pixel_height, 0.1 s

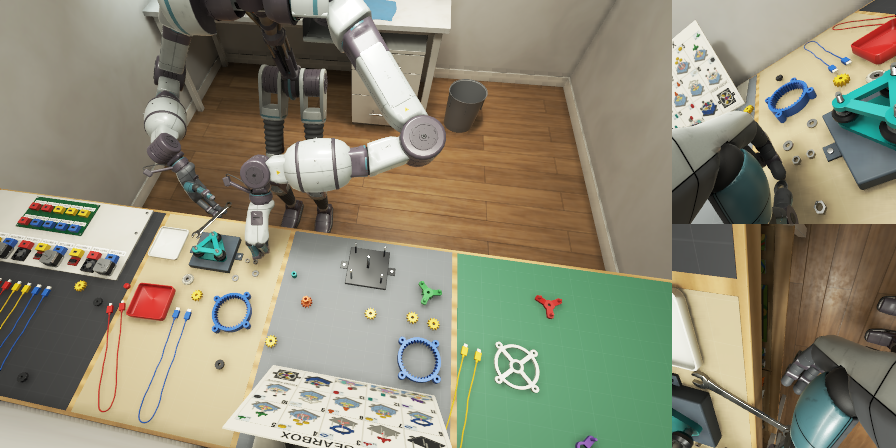R -462 982 685, 79 6 -61, -5 100 3, 84, tips 21 6 153, 30 110 154, 6 110 155. L -266 955 506, 1 100 1, 1 -1 100, 5, tips 24 -39 134, 27 -73 136, 9 -55 79. Base. Camera 984, -4 85 52, 100 4 0

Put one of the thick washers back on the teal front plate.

R214204002500500500501t500500500i500500500m500500500 L258240070500501500495t501493497i501507497m500501500 B500500500
